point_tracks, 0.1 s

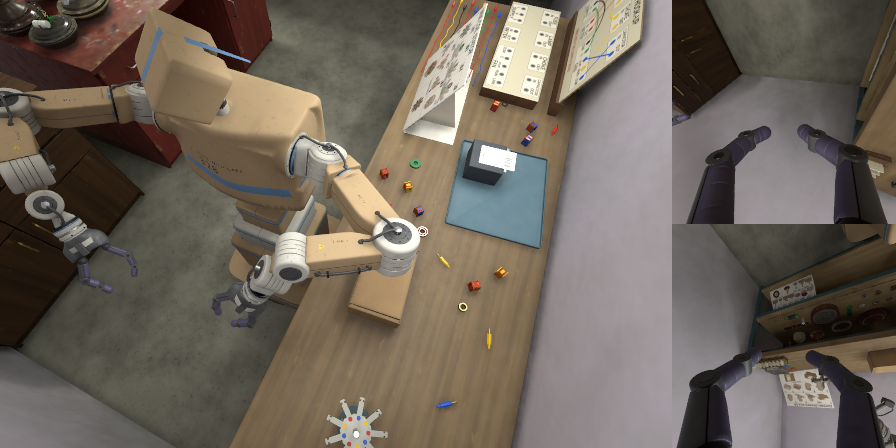R -549 142 842, 42 79 44, 79 -56 24, 51, tips 0 -34 146, 0 33 146. L -266 227 810, -60 53 60, 75 64 18, 30, tips 0 24 146, 0 -23 146. Base. Camera 1785, -3 -44 -90
0: (83.7, 242.7, 0.789)
1: (106.2, 287.1, 0.833)
2: (132.7, 270.4, 0.850)
3: (0.000, -0.034, 0.146)
4: (0.000, 0.033, 0.146)
10: (248.1, 296.1, 0.738)
11: (234.6, 321.7, 0.815)
12: (218.1, 309.6, 0.806)
13: (0.000, 0.024, 0.146)
14: (0.000, -0.023, 0.146)
base: (0.000, 0.000, 0.000)

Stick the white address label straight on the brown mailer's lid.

0: (83.7, 242.7, 0.789)
1: (106.0, 287.2, 0.833)
2: (132.7, 270.4, 0.850)
3: (0.000, -0.035, 0.146)
4: (0.000, 0.034, 0.146)
10: (250.5, 299.0, 0.736)
11: (235.6, 324.8, 0.810)
12: (218.7, 313.4, 0.799)
